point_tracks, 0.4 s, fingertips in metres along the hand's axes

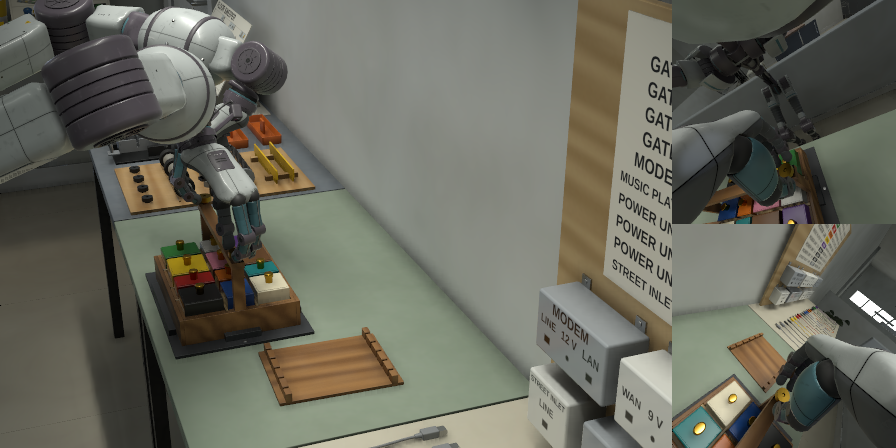R -165 33 1644, 1 92 39, 58 31 -75, 27, tips 21 35 153, 34 81 155, 9 82 154. L -246 -63 1870, 2 91 41, 86 -22 46, 26, tips 22 -35 153, 34 -80 154, 9 -82 154. Base. Camera 1708, -2 -92 -40
0: (231.3, 175.0, 1.597)
1: (228.2, 238.6, 1.662)
2: (242.4, 247.9, 1.626)
3 thumb: (0.021, 0.035, 0.153)
4 index: (0.034, 0.081, 0.155)
5 middle: (0.009, 0.082, 0.154)
10: (199.2, 128.5, 1.821)
11: (215.2, 186.8, 1.881)
12: (192.7, 191.9, 1.860)
13 thumb: (0.022, -0.035, 0.153)
14 index: (0.034, -0.080, 0.154)
15 middle: (0.009, -0.082, 0.154)
base: (0.000, 0.000, 0.000)

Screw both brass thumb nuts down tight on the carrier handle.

0: (230.1, 174.2, 1.594)
1: (220.5, 241.9, 1.645)
2: (248.9, 243.1, 1.638)
3 thumb: (0.021, 0.034, 0.153)
4 index: (0.034, 0.082, 0.155)
10: (198.3, 127.6, 1.822)
11: (207.4, 184.1, 1.891)
12: (198.6, 193.2, 1.849)
14 index: (0.034, -0.082, 0.154)
